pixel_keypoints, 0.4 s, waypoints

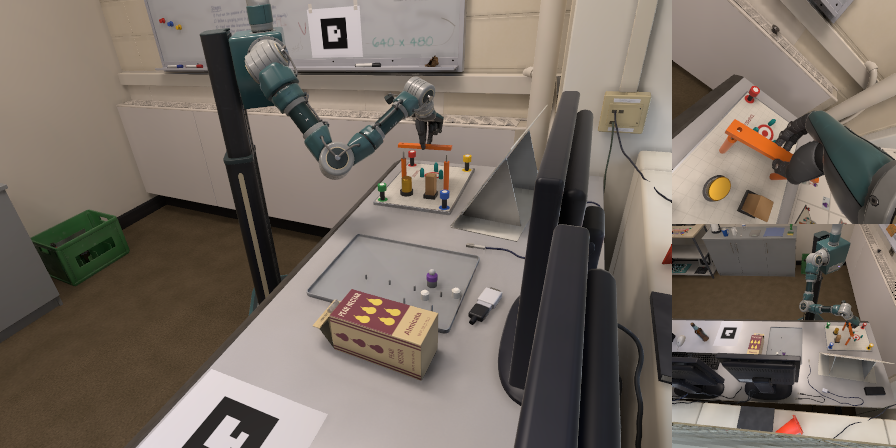R 296 -268 1457, 10 87 48, 46 -47 76, 17, tips 15 31 124, 24 63 126, 6 64 125, -10 42 56, -22 42 51. Base. Camera 1420, -10 -87 -49

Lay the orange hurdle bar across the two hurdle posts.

R587329504586385508588381501t503514496i498491497m500494497r500501499l501499501 B500500500
